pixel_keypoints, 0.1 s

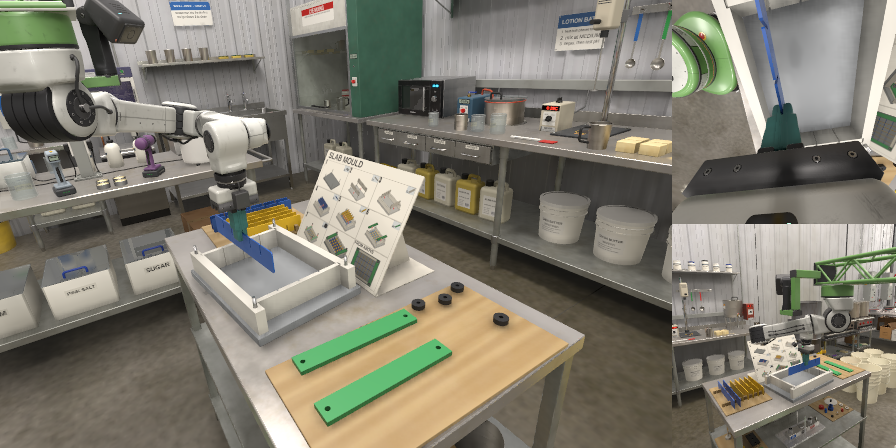R -223 24 900, 5 91 41, 78 -30 55, 2. Base. Camera 526, -7 -92 -39

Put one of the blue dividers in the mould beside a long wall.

R397454511403527511409524507 B500500500
